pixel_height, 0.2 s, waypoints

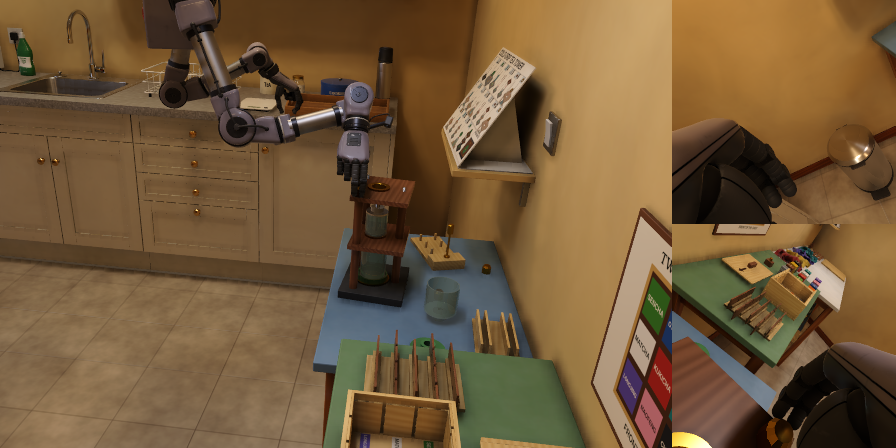R 80 488 1332, 1 100 0, -6 0 -100, 32, tips 14 24 124, 23 72 125, 5 71 125, -11 40 64, -27 39 57. L -152 472 2084, 1 100 5, -99 2 -17, 31, tips 15 -24 125, 23 -70 125, 5 -69 125, -11 -40 66, -27 -37 59. Base. Camera 792, 2 40 91, 100 -5 0

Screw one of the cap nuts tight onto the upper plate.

R358187305500496499504t500498501i500501500m500501500r500500502l500499502 L287109320500500500501t500500500i500501500r500499500l500500499 B500500500
